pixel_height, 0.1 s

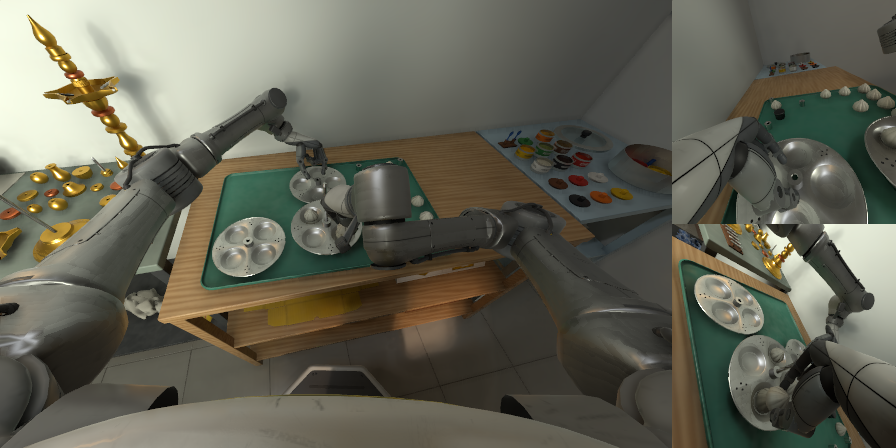R 20 423 341, 19 97 18, -67 0 74, 16, tips 15 28 134, 17 73 135, 7 48 69, -11 46 62. L -69 479 614, 19 91 -36, -89 0 -46, 24, tips 14 -23 135, 17 -78 136, 7 -47 80, -11 -43 71. Camera 535, 0 78 63, 100 0 0

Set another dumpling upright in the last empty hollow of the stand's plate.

R323229100500495500485t500508499i501494499m500500500r500500500 L314172056500500500501t500500500i500500500m500500500r500500500
